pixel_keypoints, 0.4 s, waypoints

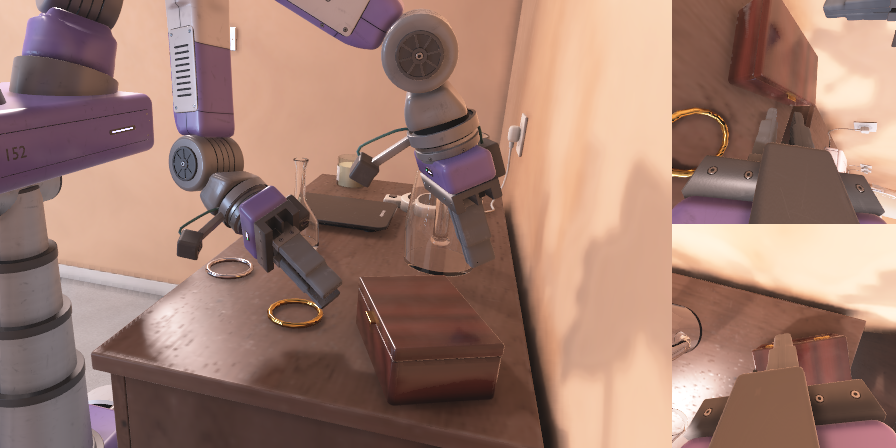R 155 30 569, 35 86 37, 17 33 -93, 0. L -12 71 579, 67 66 -33, 8 -51 -85, 20. Camera 324, 6 -94 -32

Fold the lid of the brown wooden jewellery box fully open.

R612396503637539502645550502 L425494500492590499490611499
